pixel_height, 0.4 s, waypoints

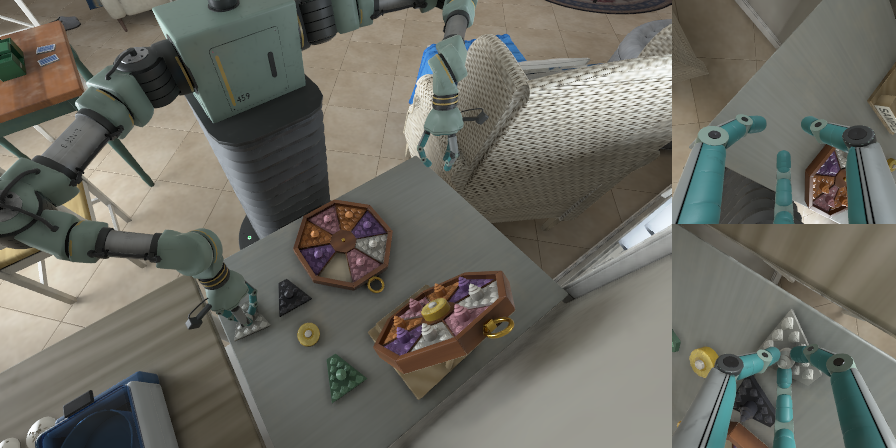R -243 732 188, 18 94 -29, -50 34 80, 15, tips 0 -14 146, 14 9 146, -14 8 146. L 271 628 583, 12 93 -36, 29 -38 -88, 46, tips 0 31 146, 27 -16 147, -27 -16 147. Base. Camera 763, -3 85 52, 100 3 0

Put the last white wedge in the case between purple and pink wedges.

R249305076500507500485t500520490i478487486m522487486 L440160135500500500499t500500500i499500500m500500500 B500500500
